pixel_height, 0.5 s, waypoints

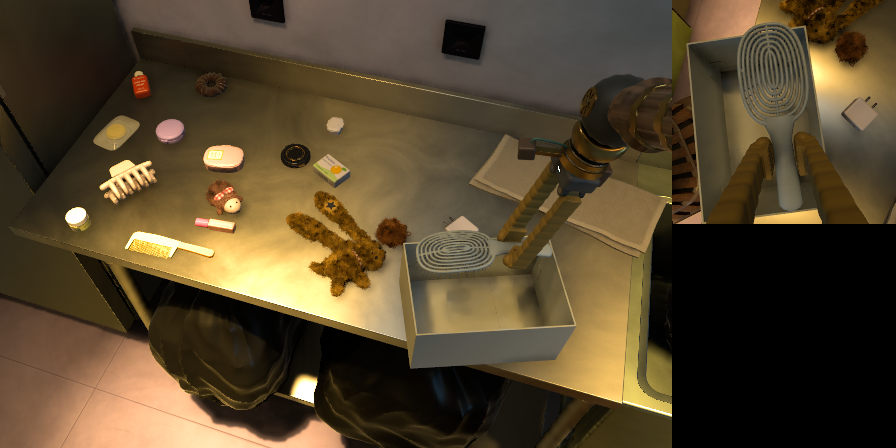R 283 895 596, -24 97 -1, -5 0 100, 25. Camera 1088, -2 81 59, 100 3 0

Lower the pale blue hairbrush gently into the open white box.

R501279080501500501475
